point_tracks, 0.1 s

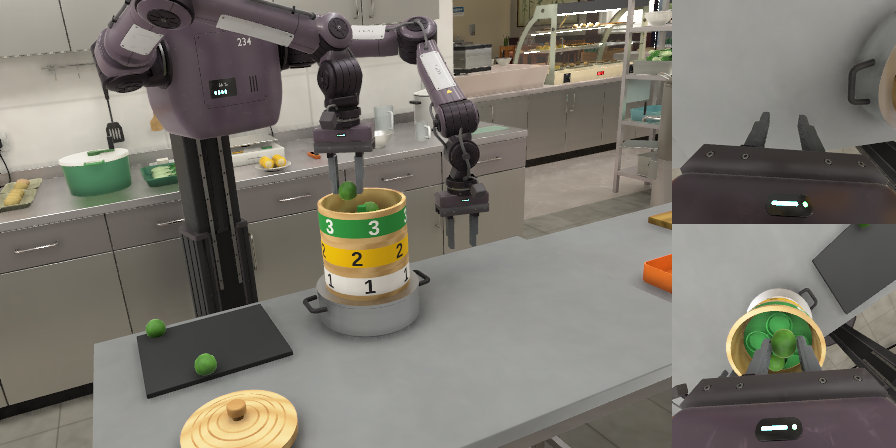R 23 -72 1076, 8 94 33, -97 0 23, 36. L 291 41 1272, 8 94 32, -99 11 -8, 40. Base. Camera 584, -8 -94 -33
0: (342.4, 124.7, 1.037)
1: (361.0, 185.8, 1.070)
2: (332.8, 186.3, 1.082)
10: (460.6, 190.6, 1.233)
11: (448.3, 242.1, 1.270)
12: (473.7, 239.1, 1.274)
base: (0.000, 0.000, 0.000)

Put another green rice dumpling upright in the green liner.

0: (348.5, 143.1, 1.048)
1: (367.1, 203.0, 1.081)
2: (339.3, 203.4, 1.094)
10: (460.6, 190.6, 1.233)
11: (448.3, 242.1, 1.269)
12: (473.8, 239.1, 1.274)
